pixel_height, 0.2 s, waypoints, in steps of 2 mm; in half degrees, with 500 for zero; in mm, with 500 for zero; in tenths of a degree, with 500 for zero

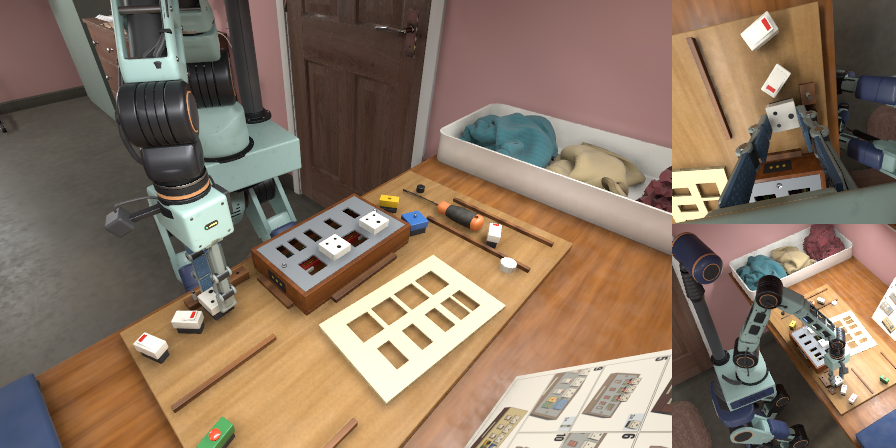R -191 430 393, 0 100 1, -74 0 68, 38. Base. Camera 1278, -1 61 79, 100 1 0

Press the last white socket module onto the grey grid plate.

R211274439500490500490 B500500500
